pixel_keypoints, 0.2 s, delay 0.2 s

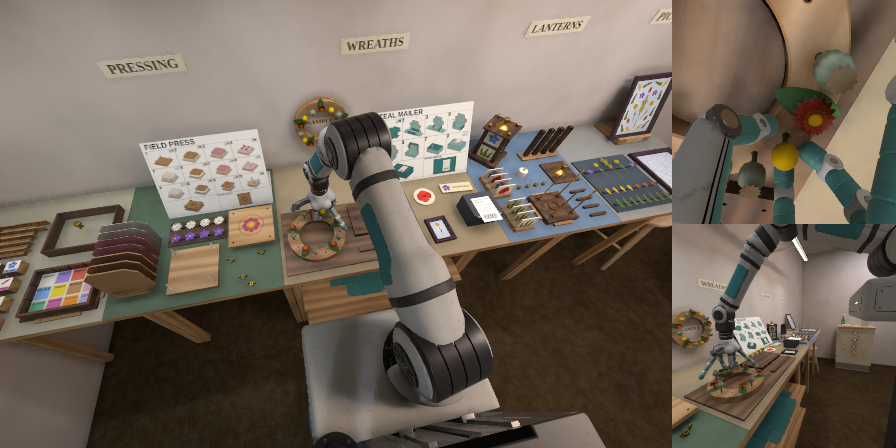R -53 -43 1099, 3 51 86, 40 -80 45, 28, tips 0 -22 146, 110 -36 131, 12 17 146, -14 19 146, -110 -35 132. Base. Camera 942, 0 -56 -83

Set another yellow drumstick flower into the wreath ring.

R483453494482489492489472497t500498500i502500499m502503500r499500500l496499496 B500500500
